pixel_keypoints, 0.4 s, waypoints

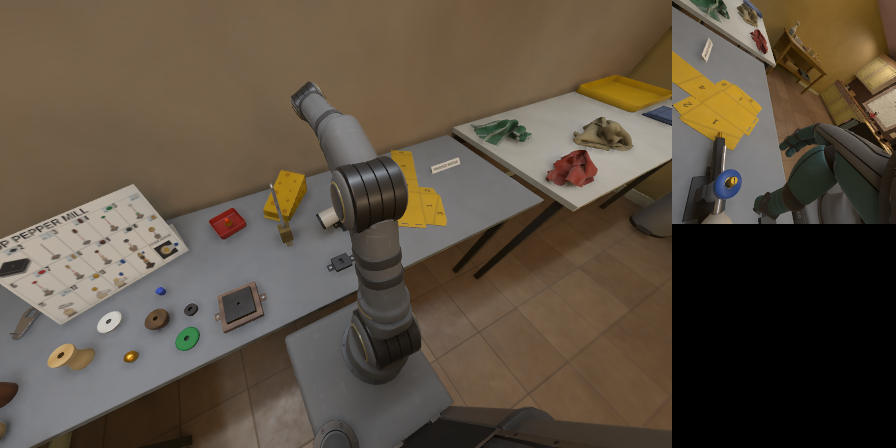R 45 -136 629, 0 62 79, 95 24 -18, 62, tips 13 2 104, 20 76 105, 6 76 105. Base. Head -26 52. Camera 639, 0 -62 -79

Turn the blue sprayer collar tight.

R518370503501424501529432503t500500500i500501500m500500500 E501500
